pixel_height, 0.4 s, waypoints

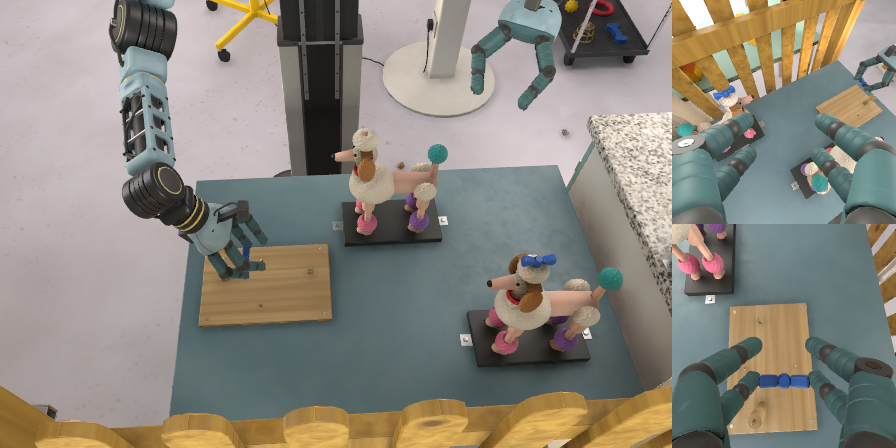R -148 812 499, 55 83 1, 1 0 -100, 37, tips 19 -27 131, 19 27 131, -19 31 132, -19 -31 132. L 242 539 611, -33 69 -64, -89 0 46, 54, tips 19 35 131, 19 -35 131, -19 -35 131, -19 35 131. Base. Camera 981, 0 82 57, 100 0 0

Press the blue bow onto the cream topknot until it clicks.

R248244201500500500501t500500500i500500500m500471491r500528491 L506072475500500500501t500500500i500500500m500500500r500500500 B500500500
